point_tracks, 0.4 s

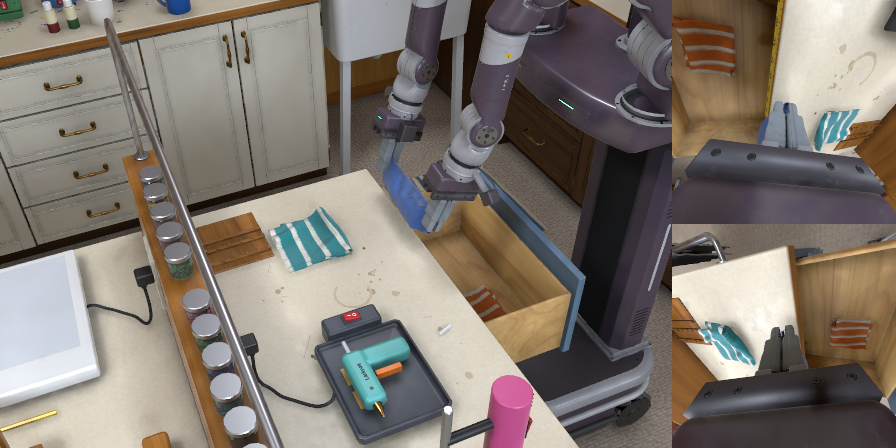R 104 -121 1557, -25 85 46, 88 1 47, 6. L 182 -3 1408, -31 75 58, -88 0 -47, 6. Base. Camera 1780, -4 -76 -64
0: (401.2, 112.9, 1.501)
1: (379.0, 165.1, 1.551)
2: (389.6, 165.6, 1.563)
10: (456.5, 171.4, 1.338)
11: (425.3, 221.6, 1.402)
12: (436.6, 221.6, 1.414)
base: (0.000, 0.000, 0.000)

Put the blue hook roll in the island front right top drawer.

0: (416.0, 113.2, 1.503)
1: (391.6, 165.5, 1.547)
2: (401.4, 166.6, 1.559)
10: (474.8, 172.9, 1.339)
11: (439.2, 222.1, 1.398)
12: (450.3, 223.0, 1.412)
